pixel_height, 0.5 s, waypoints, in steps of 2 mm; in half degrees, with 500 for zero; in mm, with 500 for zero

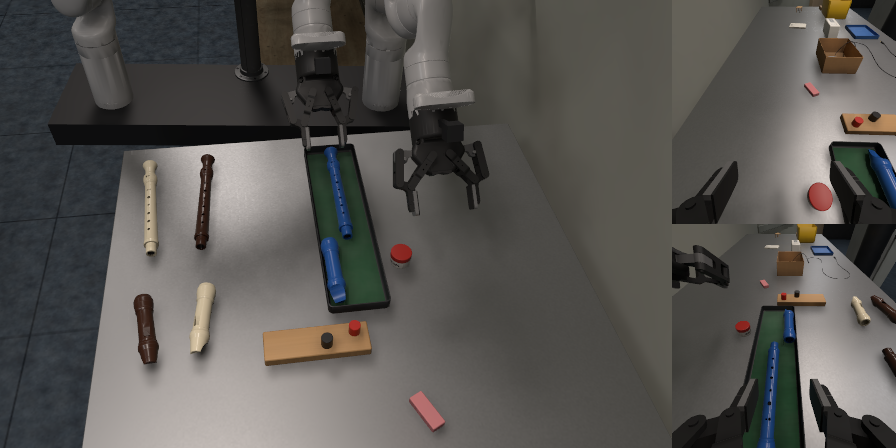R -3 677 804, 12 59 -80, -99 0 -15, 52. L 184 664 631, 13 63 -77, -99 0 -17, 85. Camera 1649, 2 75 66, 100 -3 0

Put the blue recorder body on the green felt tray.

R315124497500501500533
